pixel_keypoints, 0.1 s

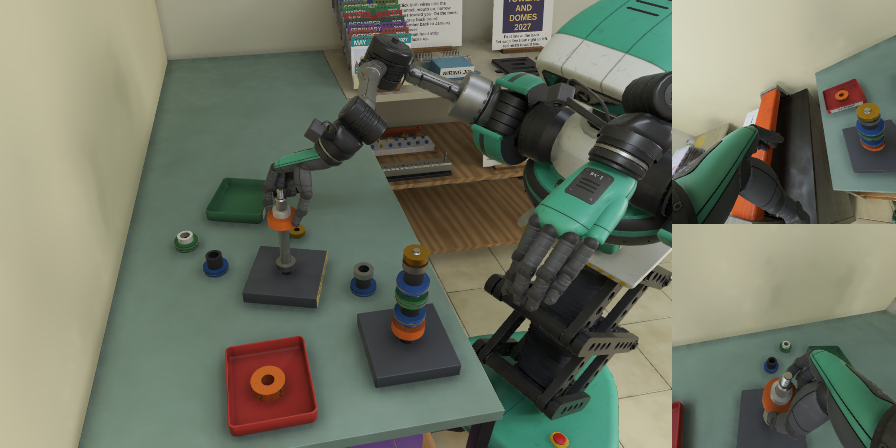R -96 -19 918, -24 93 27, -82 -34 46, 29, tips 15 16 124, 15 75 125, 6 45 63, -10 42 56, -22 42 51. L 250 53 617, 1 80 59, 80 -36 48, 96, tips 15 12 123, 21 -106 124, 4 -106 125, -13 -107 122, -28 -104 102. Base. Camera 691, -1 -80 -59

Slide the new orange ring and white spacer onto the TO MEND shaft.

R461419530454517533440508525t501519497i502482496m500499501r500500500l500500500 L732438500 B500500500
